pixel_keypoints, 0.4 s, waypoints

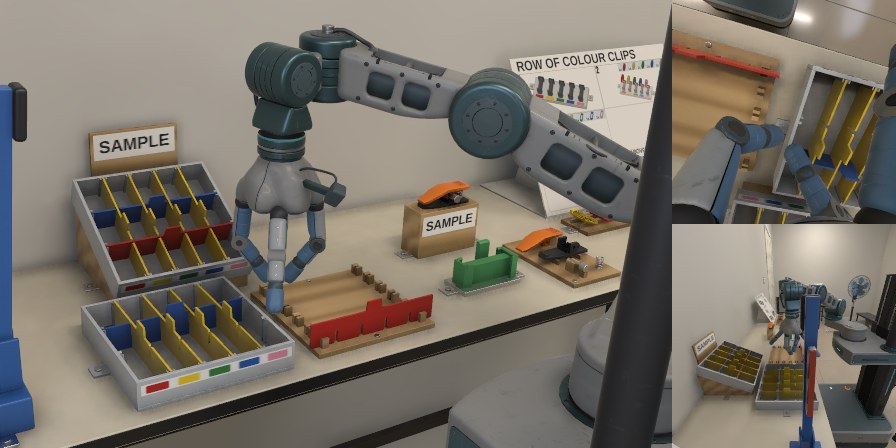R -77 60 1222, -5 92 38, -100 -4 -4, 9, tips 0 -14 157, 120 0 141, 0 14 157, -120 0 142. Camera 636, 5 -92 -39

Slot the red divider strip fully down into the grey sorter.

R509440509514572501494561516t500500500i503500497m500500500r496500496
